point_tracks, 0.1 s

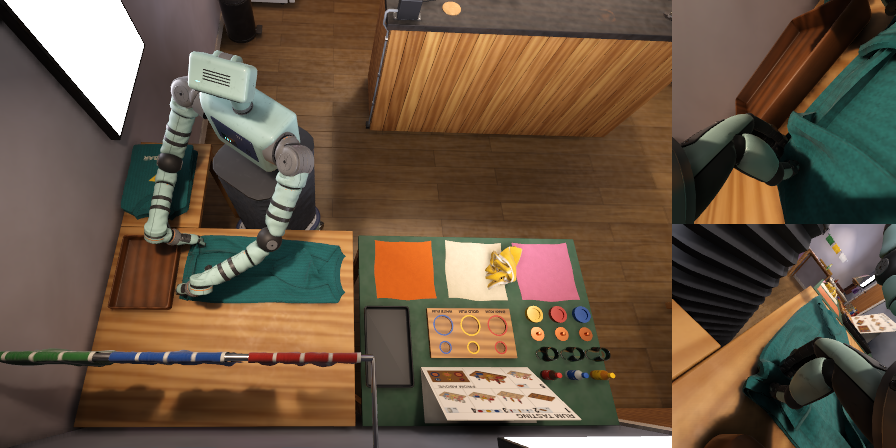R -586 85 1532, -4 37 93, 100 2 3, 10, tips 13 30 102, 18 52 104, 3 54 104. L -584 274 1457, -4 42 91, 100 2 4, 14, tips 13 -28 103, 17 -54 104, 4 -56 105. Base. Camera 1495, 4 -37 -93
0: (186.5, 233.2, 1.421)
1: (192.5, 243.0, 1.532)
2: (199.8, 243.1, 1.533)
3: (0.013, 0.030, 0.102)
4: (0.018, 0.052, 0.104)
5: (0.003, 0.054, 0.104)
10: (179.0, 283.3, 1.348)
11: (193.7, 291.5, 1.458)
12: (185.1, 291.3, 1.457)
13: (0.013, -0.028, 0.103)
14: (0.017, -0.054, 0.104)
15: (0.004, -0.056, 0.105)
base: (0.000, 0.000, 0.000)

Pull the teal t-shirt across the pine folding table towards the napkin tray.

0: (187.2, 233.6, 1.422)
1: (192.6, 243.3, 1.533)
2: (201.1, 243.4, 1.534)
3: (0.013, 0.027, 0.104)
4: (0.018, 0.054, 0.105)
5: (0.003, 0.055, 0.104)
10: (180.2, 283.6, 1.351)
11: (195.3, 291.7, 1.461)
12: (186.0, 291.5, 1.460)
13: (0.013, -0.027, 0.104)
14: (0.018, -0.054, 0.105)
